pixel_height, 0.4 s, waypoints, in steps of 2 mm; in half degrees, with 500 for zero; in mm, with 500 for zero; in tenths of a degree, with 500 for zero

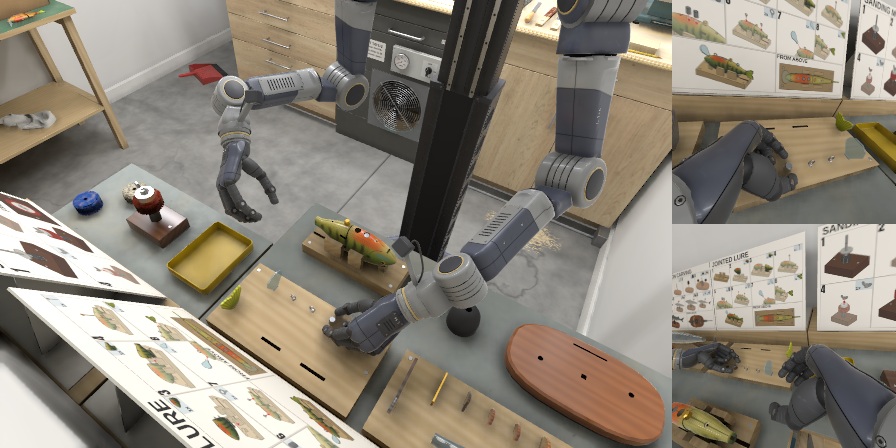R -133 583 560, 62 67 -41, -55 0 -84, 38, tips 15 20 124, 21 73 125, 4 73 125, -13 74 121, -28 76 110. L 9 673 362, -62 67 41, 55 0 83, 13, tips 15 -27 125, 15 -67 126, 6 -43 75, -10 -40 66, -22 -39 59. Base. Camera 1569, 1 75 66, 100 -2 0

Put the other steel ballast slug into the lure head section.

R263206493500500500501t500500500m500500500r500499500l500500500 L333320447500500500501t500500500i500500500m500500500r500500500l501500499 B500500500
